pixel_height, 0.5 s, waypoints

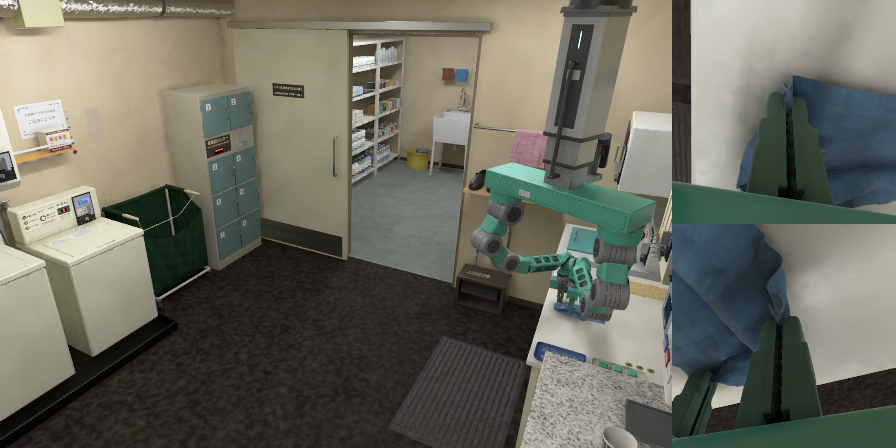R 1129 1316 1930, 0 100 0, -56 0 -83, 2. L 1139 1358 2053, 4 100 -2, 87 -4 -49, 2. Base. Camera 1359, 0 40 91, 100 0 0

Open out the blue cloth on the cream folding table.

R584300134500498500502 L563287134500436501498 B500500500
